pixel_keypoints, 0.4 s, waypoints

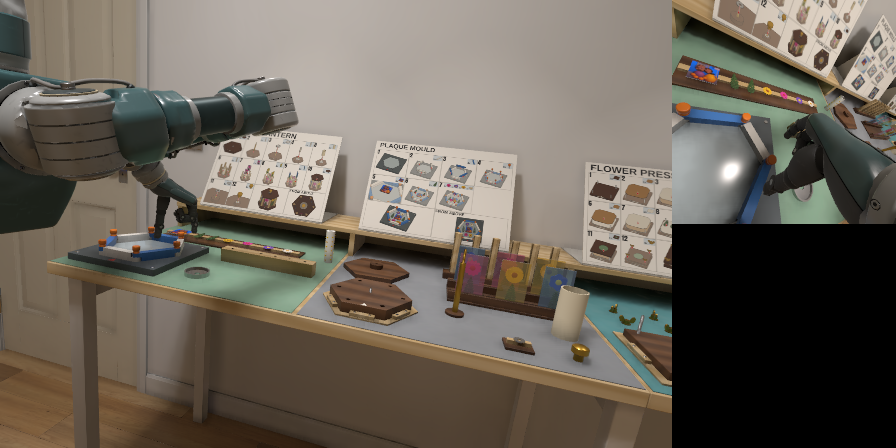R -391 15 965, -11 96 25, 71 -10 70, 51, tips 15 2 127, 15 91 126, 6 44 75, -10 40 66, -22 39 60. Base. Camera 334, 10 -97 -20

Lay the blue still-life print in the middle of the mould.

R342428497329502501353498494t500507490i500491488m500500500r500500500l500500500 B500500500
